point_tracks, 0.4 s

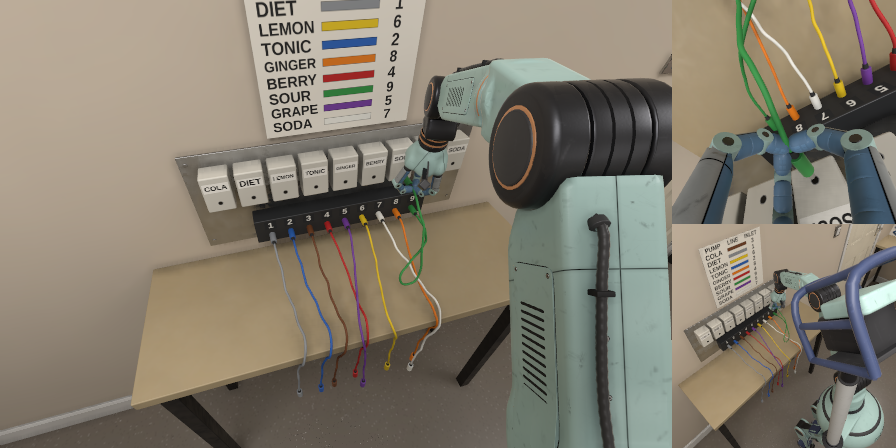R 191 -80 770, -5 58 81, -72 -59 37, 0, tips 0 -2 133, 10 8 131, -9 4 132. Base. Camera 1515, 0 -72 -69
0: (426.8, 153.1, 0.673)
1: (415.9, 192.6, 0.767)
2: (409.2, 188.1, 0.774)
3: (0.000, -0.002, 0.133)
4: (0.010, 0.008, 0.131)
5: (-0.009, 0.004, 0.132)
base: (0.000, 0.000, 0.000)

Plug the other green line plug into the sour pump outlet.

0: (424.6, 150.7, 0.684)
1: (414.1, 189.7, 0.778)
2: (407.6, 185.3, 0.786)
3: (0.000, 0.008, 0.125)
4: (-0.001, -0.001, 0.124)
5: (0.003, -0.002, 0.122)
